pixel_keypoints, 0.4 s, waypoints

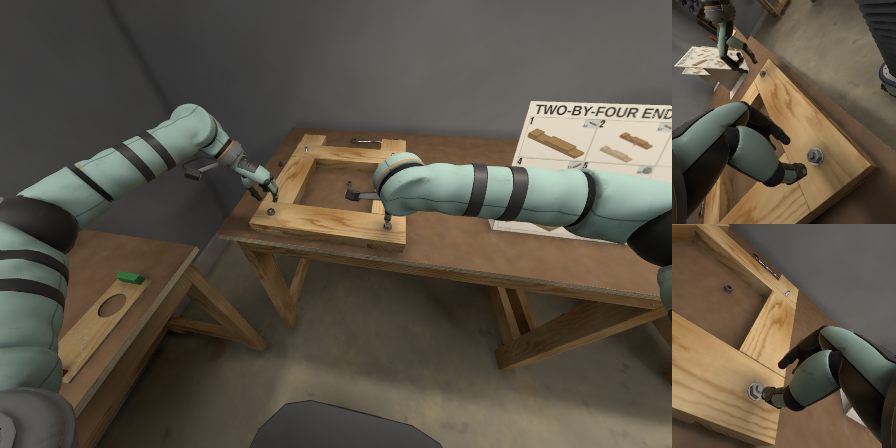R 126 -28 523, 1 59 81, 40 -74 54, 17, tips 13 19 104, 12 60 105, 5 36 62. L -178 -66 573, 4 59 80, -98 -11 14, 17, tips 13 -18 104, 13 -60 106, 5 -36 62. Base. Camera 461, -3 -67 -74

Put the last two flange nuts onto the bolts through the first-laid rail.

R568420459552482486556467475t500500500i500500500m500500500 L410400465423454482435455484t501500500i500500500m500499500 B500500500
